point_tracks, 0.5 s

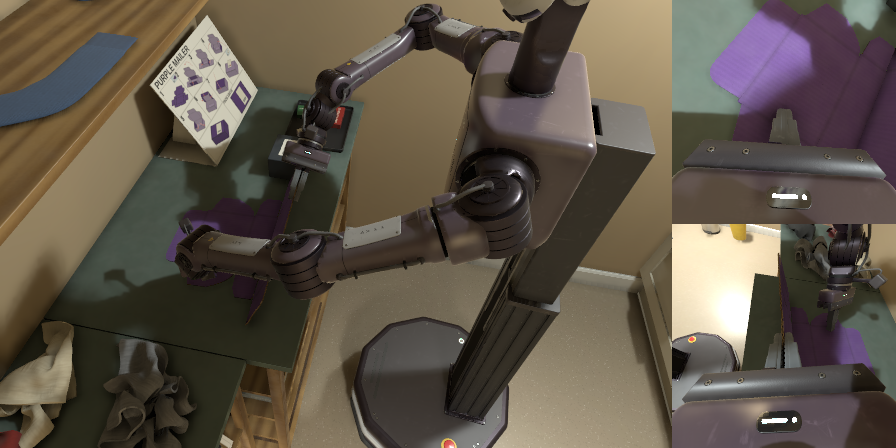R -102 -69 1187, -30 95 -3, -95 -30 -12, 3. L -320 95 1241, -10 9 99, 94 -31 12, 0. Base. Camera 1823, 4 -66 -75
0: (307.9, 147.7, 1.191)
1: (297.7, 195.9, 1.188)
2: (288.8, 193.1, 1.186)
10: (201.4, 259.6, 1.122)
11: (213.3, 259.1, 1.242)
12: (205.6, 261.6, 1.239)
base: (0.000, 0.000, 0.000)

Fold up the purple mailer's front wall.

0: (254.3, 138.7, 1.194)
1: (257.8, 187.2, 1.185)
2: (250.2, 187.5, 1.190)
10: (202.3, 260.6, 1.126)
11: (214.6, 260.3, 1.246)
12: (206.9, 262.8, 1.243)
